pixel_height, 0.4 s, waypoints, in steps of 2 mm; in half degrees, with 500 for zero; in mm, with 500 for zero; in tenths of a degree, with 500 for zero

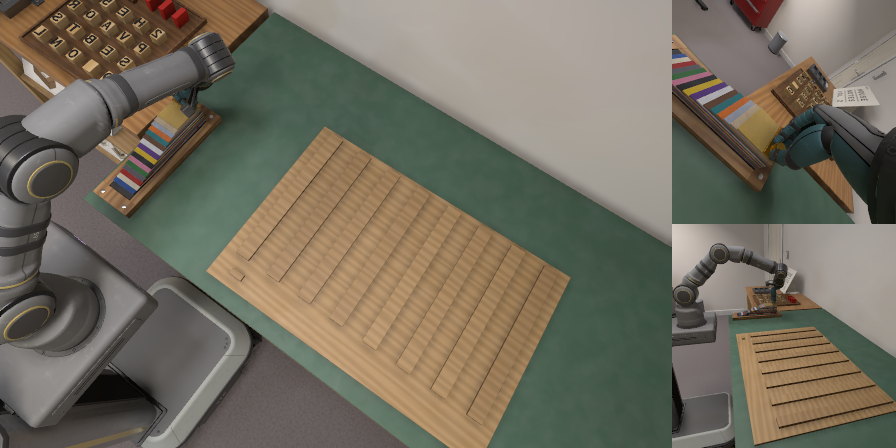R -280 755 542, 0 100 0, -84 0 54, 9, tips 12 29 105, 18 49 105, 3 52 105. Base. Camera 1702, 4 94 34, 100 -4 0

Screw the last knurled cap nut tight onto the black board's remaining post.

R187101474500608499491t502511497i499492497m500496498 B500500500
